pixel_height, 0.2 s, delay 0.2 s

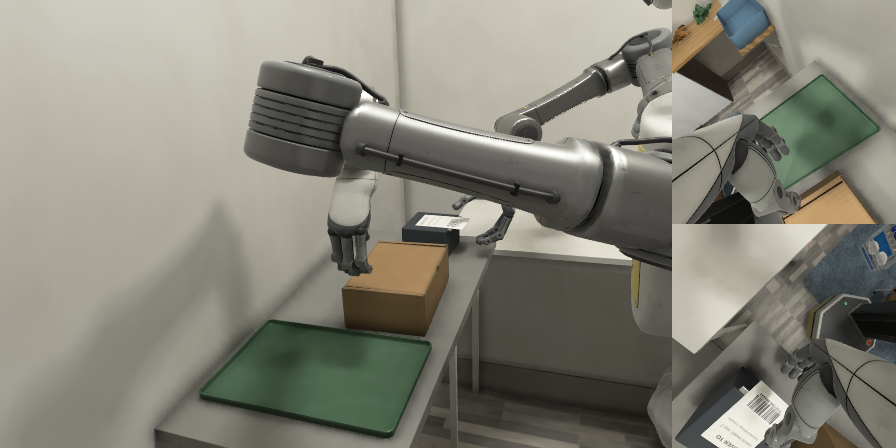R 276 483 1266, -82 55 13, 51 82 -26, 79, tips 11 4 134, 25 98 136, 6 99 135, -12 99 131. L 3 374 886, 18 89 42, 31 -46 83, 54, tips 13 -15 134, 25 -86 135, 7 -85 135, -11 -86 131. Base. Camera 565, -3 34 94, 100 9 0

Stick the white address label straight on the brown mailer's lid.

R463220082500500500500t500499499i500500500m500499500r500501500 L355249191500500500499t500500500i500500500m500500500r500500500
